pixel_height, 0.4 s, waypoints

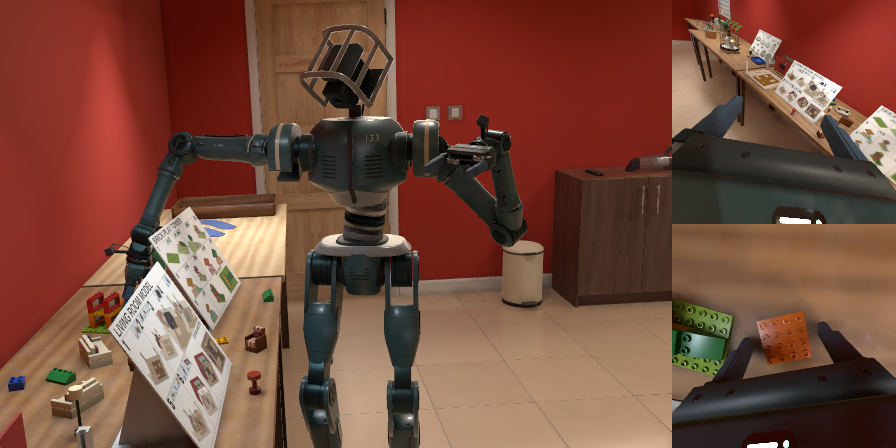R -666 657 1966, -33 94 -9, -30 -1 95, 90. L 259 239 1594, -69 22 -68, -71 -3 71, 110. Base. Camera 672, -1 22 98, 100 4 0

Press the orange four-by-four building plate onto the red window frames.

R125298016500500500455
